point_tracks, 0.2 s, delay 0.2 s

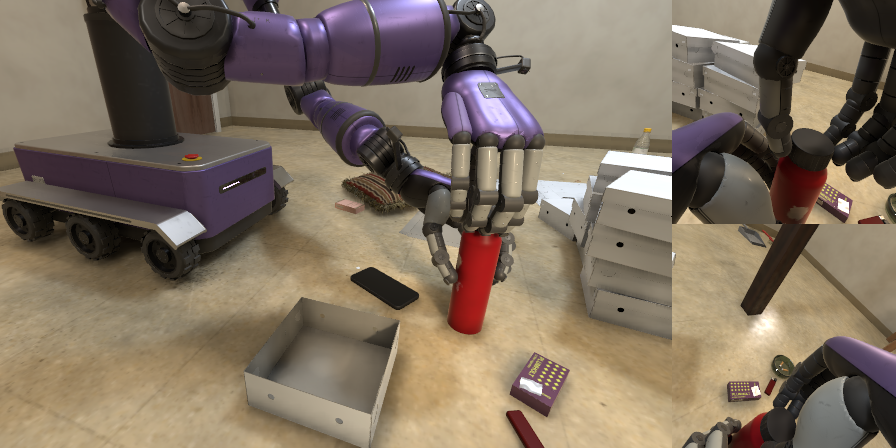R 269 -17 593, 0 92 40, 9 40 -91, 50, tips 26 41 218, 37 117 220, 7 116 219, -22 115 213, -48 115 191. L 269 90 648, 5 91 -41, -100 2 -7, 66, tips 26 -31 218, 36 -123 220, 7 -123 219, -21 -124 213, -48 -126 191. Camera 466, 1 -92 -40
0: (500.4, 145.2, 0.545)
1: (477.6, 206.6, 0.625)
2: (497.5, 221.3, 0.561)
3: (0.026, 0.041, 0.218)
4: (0.037, 0.117, 0.220)
5: (0.007, 0.116, 0.219)
6: (-0.022, 0.115, 0.213)
7: (-0.048, 0.115, 0.191)
10: (461.7, 213.7, 0.697)
11: (452.8, 270.3, 0.645)
12: (495.6, 268.9, 0.651)
13: (0.026, -0.031, 0.218)
14: (0.036, -0.123, 0.220)
15: (0.007, -0.123, 0.219)
16: (-0.021, -0.124, 0.213)
17: (-0.048, -0.126, 0.191)

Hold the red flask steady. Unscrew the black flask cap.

0: (500.3, 145.4, 0.545)
1: (479.8, 208.5, 0.617)
2: (494.5, 219.5, 0.570)
3: (0.028, 0.066, 0.212)
4: (0.037, 0.103, 0.216)
5: (0.007, 0.111, 0.217)
6: (-0.022, 0.111, 0.213)
10: (461.6, 213.8, 0.697)
11: (457.6, 270.3, 0.646)
12: (490.5, 269.2, 0.650)
13: (0.030, -0.078, 0.207)
14: (0.035, -0.101, 0.214)
15: (0.008, -0.113, 0.216)
16: (-0.021, -0.119, 0.213)
17: (-0.048, -0.123, 0.191)
